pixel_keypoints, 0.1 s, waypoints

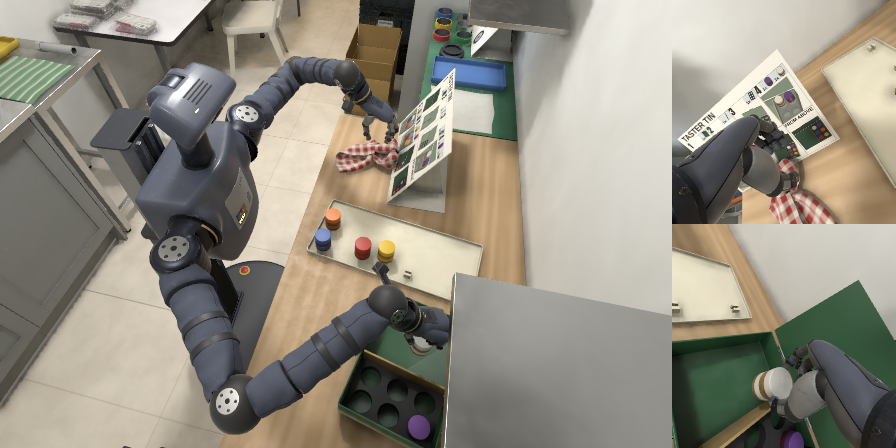R 198 254 862, 3 70 72, 98 -17 12, 28, tips 15 17 124, 15 75 125, 6 45 62, -10 43 56, -22 42 51. L 129 -266 1183, 0 59 81, -99 -13 9, 40, tips 15 -19 124, 21 -74 125, 4 -75 125, -12 -75 122, -28 -77 109. Base. Camera 1002, 0 -59 -81

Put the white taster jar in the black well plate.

R598645477583689480597685478t501512498i501488498m500499501r500499501l500500500 L544321500532369500548372500t500500500i500500500m500501500r500500500l500500500 B500500500
